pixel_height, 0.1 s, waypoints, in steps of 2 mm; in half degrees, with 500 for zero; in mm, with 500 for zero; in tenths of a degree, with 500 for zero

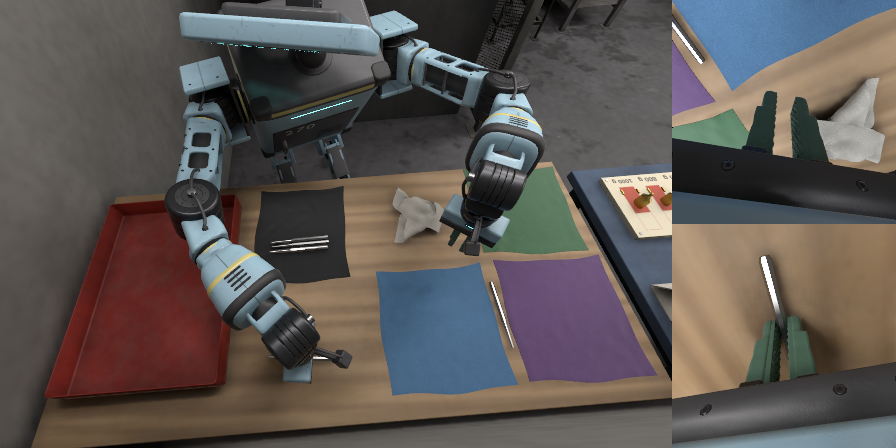R -93 733 99, -1 100 0, -3 0 -100, 9. L 246 638 319, 0 100 -1, -82 0 57, 15. Base. Camera 1597, -3 86 51, 100 4 0

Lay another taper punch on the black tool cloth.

R303354447500500500491 L457242479500501500500
